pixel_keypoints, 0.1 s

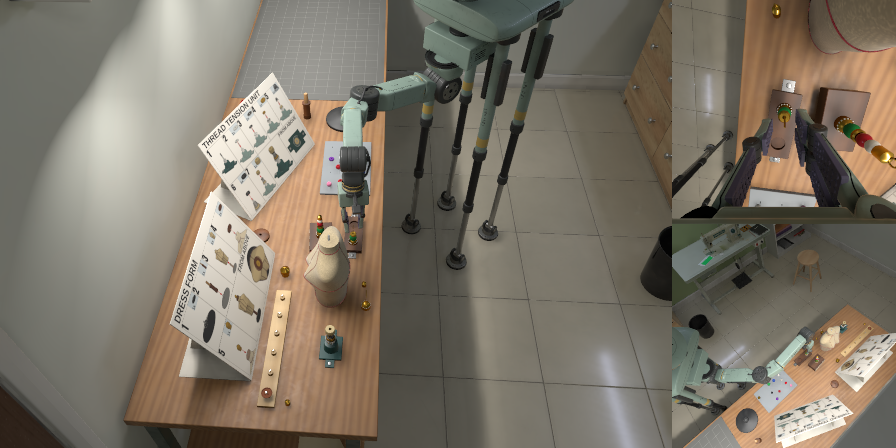R 52 -3 1682, 3 69 72, -99 9 -5, 28. Base. Camera 1360, -2 -66 -75

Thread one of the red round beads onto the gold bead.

R516430508522478504506478504 B500500500
